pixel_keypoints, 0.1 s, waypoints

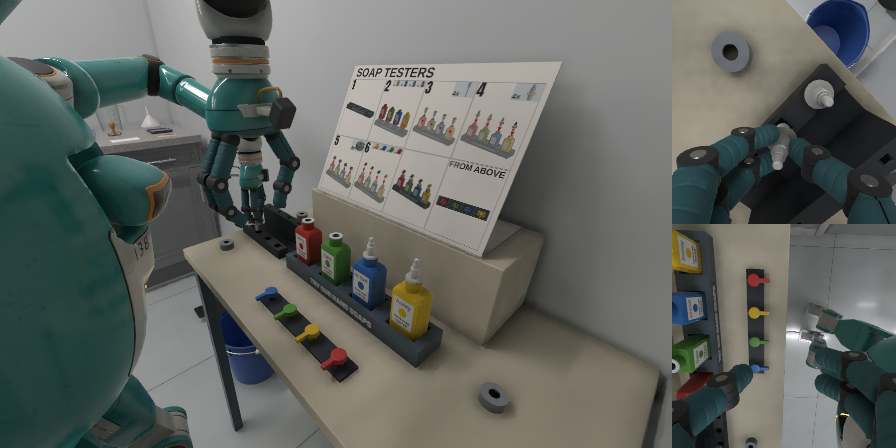R -100 -25 396, 0 90 44, -70 31 -64, 49, tips 0 -33 145, 12 32 147, -12 32 146. L -214 -22 845, 1 90 44, 15 -43 89, 5, tips 0 12 146, 12 -12 147, -12 -9 148. Base. Camera 427, 0 -90 -44

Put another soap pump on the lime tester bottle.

R410319498444458503395482494t500500500i500500500m500500500 L419386438425455438423458446t500492498i500503499m500502498 B501500500
